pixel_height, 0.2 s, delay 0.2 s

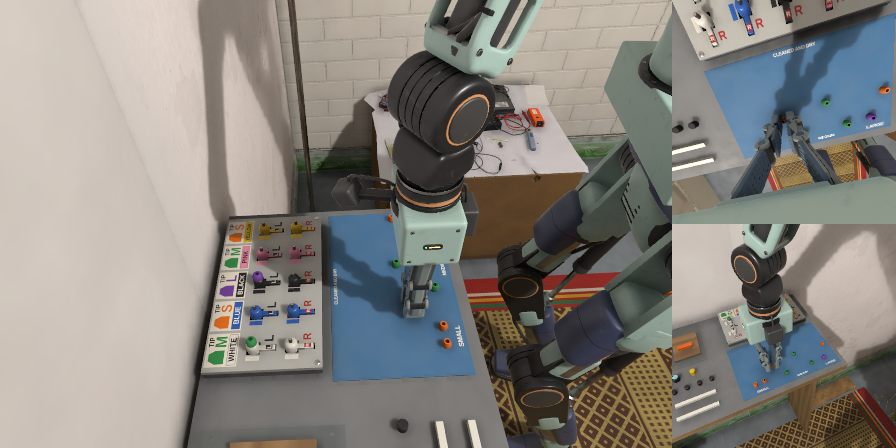R 78 493 347, 0 100 0, -3 0 100, 10. Base. Camera 514, -3 72 70, 100 4 0

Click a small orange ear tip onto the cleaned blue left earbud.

R406292033500500500499
